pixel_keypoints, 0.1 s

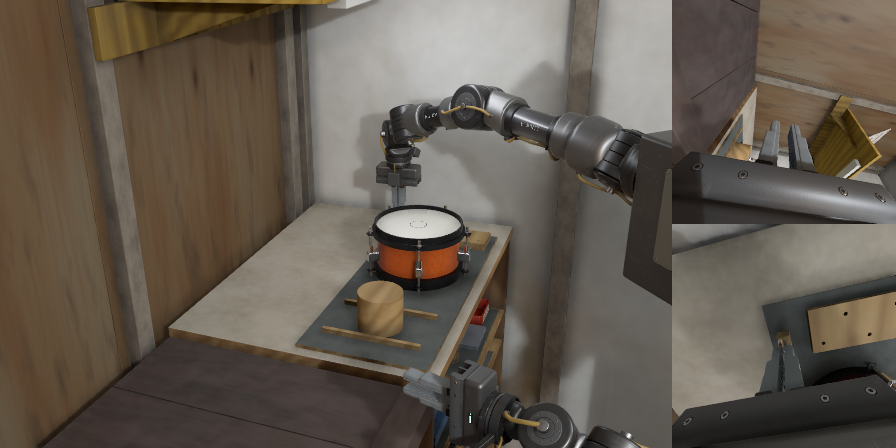R 168 -43 1970, 4 92 40, 93 11 -36, 4. L 112 230 1064, -78 -21 60, -5 -92 -38, 14. Camera 821, -3 -92 -39

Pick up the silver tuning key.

R561410500558473499565474500 L650779500
